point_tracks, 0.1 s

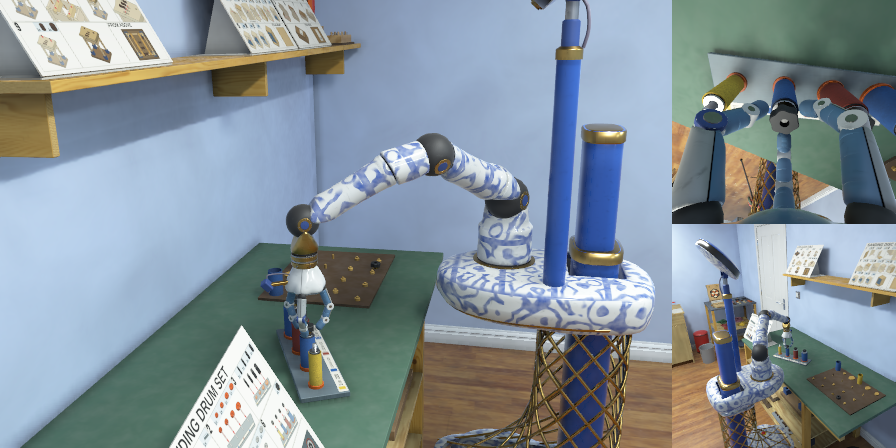R -66 234 1528, 3 96 28, 17 -28 94, 39, tips 0 -28 146, 24 14 147, -24 14 146. Base. Camera 772, -3 -96 -28
0: (304.2, 276.0, 1.494)
1: (303.5, 330.6, 1.501)
2: (308.9, 319.5, 1.556)
3: (0.000, -0.028, 0.146)
4: (0.024, 0.014, 0.147)
5: (-0.024, 0.014, 0.146)
base: (0.000, 0.000, 0.000)

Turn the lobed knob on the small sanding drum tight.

0: (303.9, 275.6, 1.495)
1: (309.7, 329.8, 1.502)
2: (302.3, 319.3, 1.557)
